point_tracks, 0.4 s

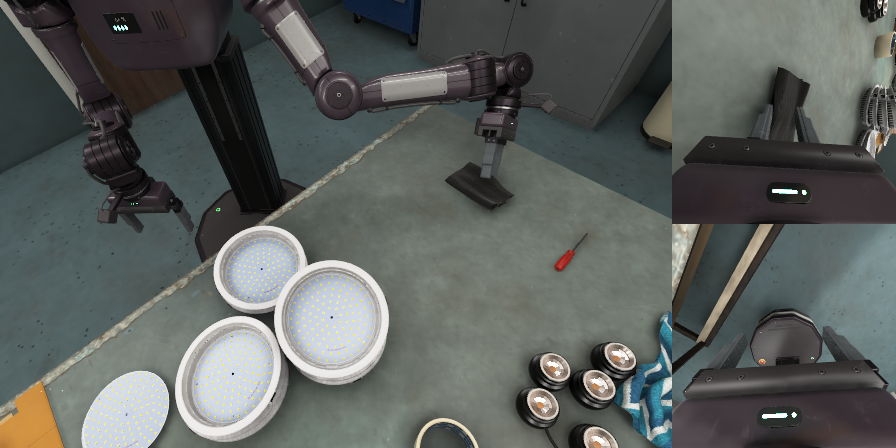R -387 5 835, 9 60 79, -99 2 10, 110. L 336 -112 814, -12 97 21, -62 10 -78, 32. Camera 1402, -9 -60 -79
0: (134.7, 189.0, 0.740)
1: (190.1, 224.5, 0.828)
2: (135.2, 225.6, 0.841)
10: (500.1, 115.1, 0.788)
11: (484.7, 171.5, 0.794)
12: (492.0, 171.8, 0.834)

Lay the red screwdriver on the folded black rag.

0: (134.8, 188.8, 0.740)
1: (190.2, 224.4, 0.828)
2: (135.3, 225.5, 0.841)
10: (502.6, 101.5, 0.760)
11: (488.2, 161.2, 0.772)
12: (497.1, 160.3, 0.810)
